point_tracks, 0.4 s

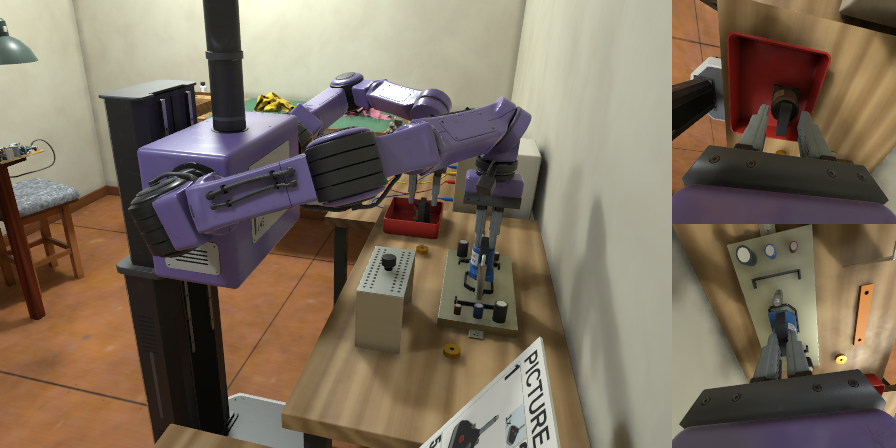R 272 28 925, -1 91 41, -97 -12 23, 13. L 208 -61 1208, -1 91 41, 97 12 -23, 42. Base. Camera 1329, 1 -91 -41
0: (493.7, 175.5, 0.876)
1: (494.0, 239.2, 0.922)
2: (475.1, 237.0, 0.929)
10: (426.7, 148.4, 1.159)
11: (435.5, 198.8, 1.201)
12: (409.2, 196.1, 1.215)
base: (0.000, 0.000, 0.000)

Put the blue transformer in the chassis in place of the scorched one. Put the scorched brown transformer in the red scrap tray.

0: (490.6, 186.7, 0.883)
1: (487.4, 248.9, 0.930)
2: (476.2, 247.5, 0.935)
10: (426.5, 148.3, 1.159)
11: (435.4, 198.8, 1.201)
12: (409.0, 196.0, 1.216)
